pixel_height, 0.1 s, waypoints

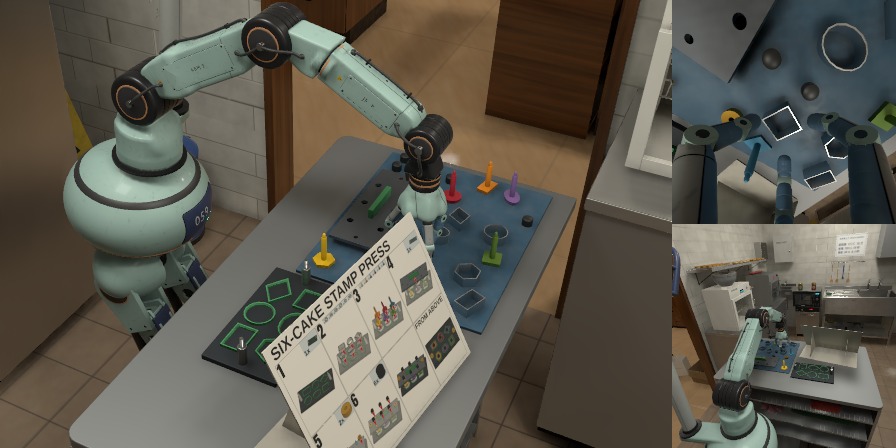R 186 1139 1416, 0 100 -1, 95 0 -31, 61, tips 0 -38 146, 33 19 147, -33 20 147. Base. Camera 1211, 1 61 79, 100 -2 0

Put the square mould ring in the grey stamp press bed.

R420249061500500500499t500500500i500500500m500500500 B500500500
